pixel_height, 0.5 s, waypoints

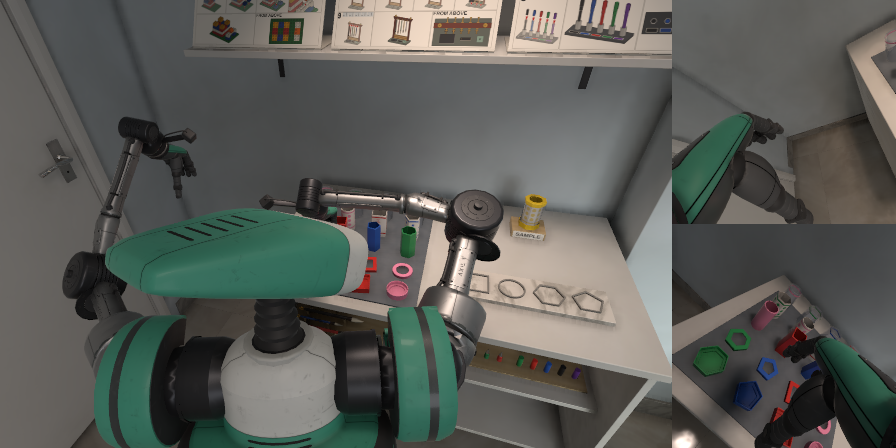R -81 612 773, 0 100 -1, 10 1 99, 96, tips 15 -12 123, 24 105 124, 6 106 125, -10 40 66, -21 39 60. L -440 498 901, 0 100 0, 1 0 -100, 96, tips 15 12 123, 21 -106 124, 4 -106 125, -13 -107 122, -28 -104 102. Base. Camera 784, -3 59 81, 100 5 0

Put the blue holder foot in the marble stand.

R319263067500500500472t500518501i500481501m500483500r500500501l500500501 L184182286 B500500500
